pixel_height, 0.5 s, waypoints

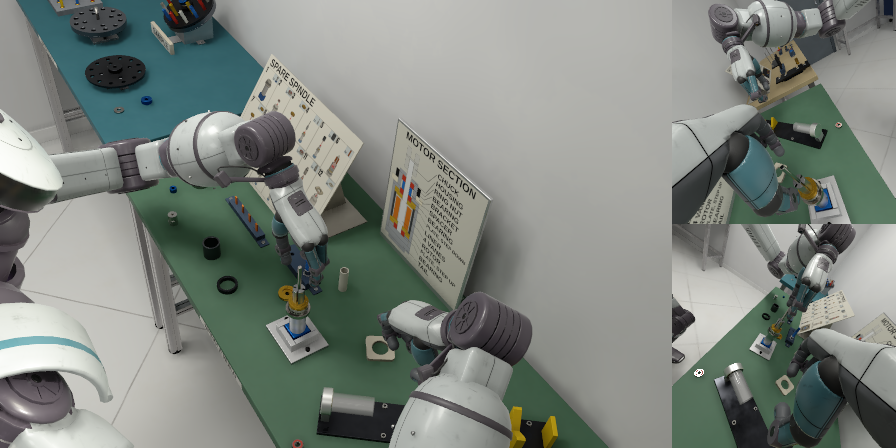R 177 924 612, 0 100 0, -50 -1 87, 27, tips 24 25 133, 25 91 135, 9 54 93. L -6 923 811, 3 100 -5, -70 6 71, 35, tips 21 -19 153, 21 -96 155, 9 -54 93. Base. Camera 1143, 5 70 71, 100 -7 0

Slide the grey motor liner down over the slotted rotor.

R404362218500500500501t500500500i500500501m500500500 L287244254500500500501t500500500i500500500m500500499 B500500500
